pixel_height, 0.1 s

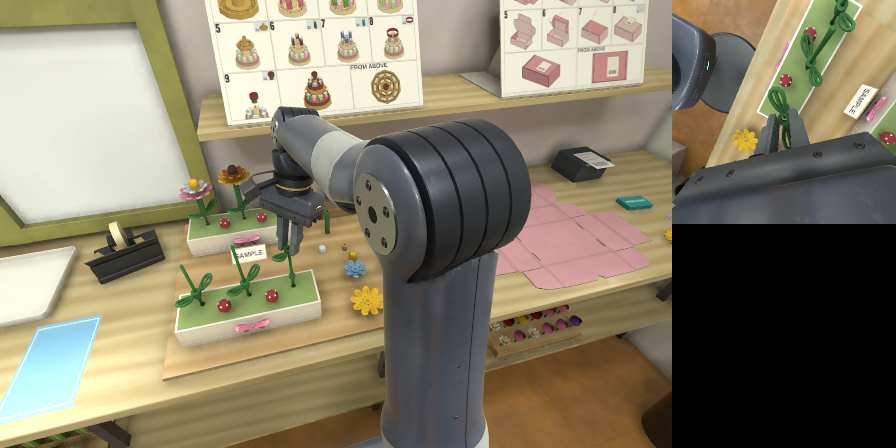R -92 440 438, -13 97 -20, -86 -1 51, 17. Base. Head -14 41. Camera 634, 0 66 75, 100 0 0

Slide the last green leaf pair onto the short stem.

R288248183500500500494 B500500500
